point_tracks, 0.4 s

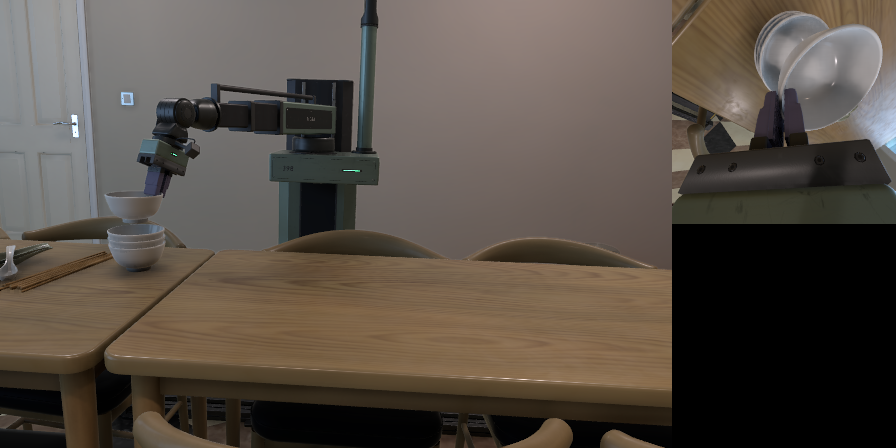R -400 -73 1083, -21 97 -13, -43 -22 -87, 6. Camera 322, 3 -98 -20
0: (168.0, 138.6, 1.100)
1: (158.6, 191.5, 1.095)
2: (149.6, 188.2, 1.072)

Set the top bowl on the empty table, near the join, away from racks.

0: (173.8, 138.9, 1.102)
1: (163.2, 191.3, 1.094)
2: (156.2, 188.5, 1.075)
